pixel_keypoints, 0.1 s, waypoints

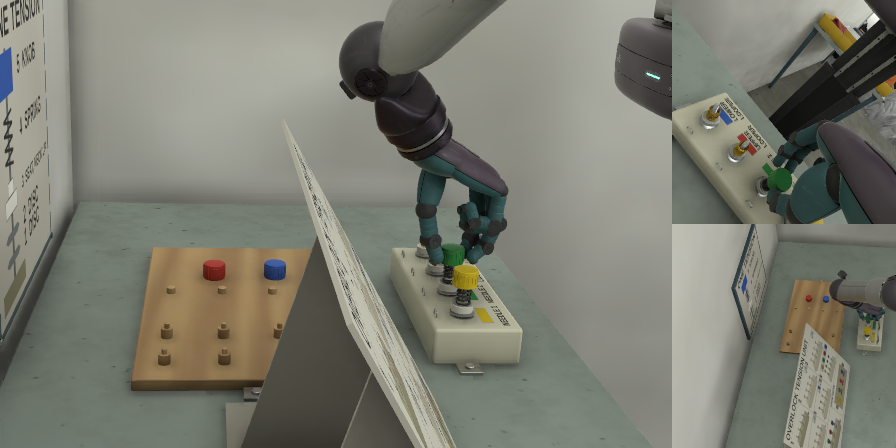R 126 28 1066, -5 95 30, 90 -9 42, 25, tips 15 27 124, 24 66 125, 6 67 125, -10 40 66, -21 39 60. Base. Camera 423, 5 -95 -30

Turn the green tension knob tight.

R625376498601543496628534502t500500500i500500500m500499500r500500500l500500500 B500500500
